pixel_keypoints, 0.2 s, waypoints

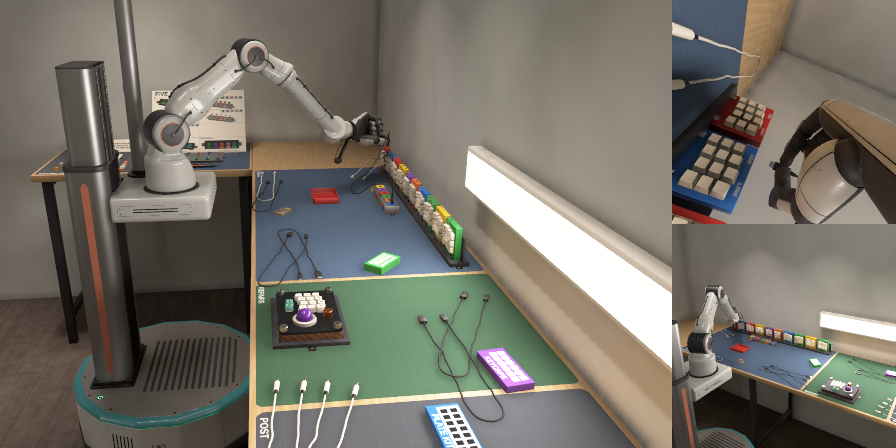R 209 -324 2337, 95 20 24, -14 -42 90, 0, tips 25 54 155, 26 80 157, 9 64 89, -14 61 79, -31 60 72. Base. Camera 659, 1 -94 -35

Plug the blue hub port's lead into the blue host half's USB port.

R524365506554377500553375500t501512493i501494498m500501499r499500499l501500500 B500500500
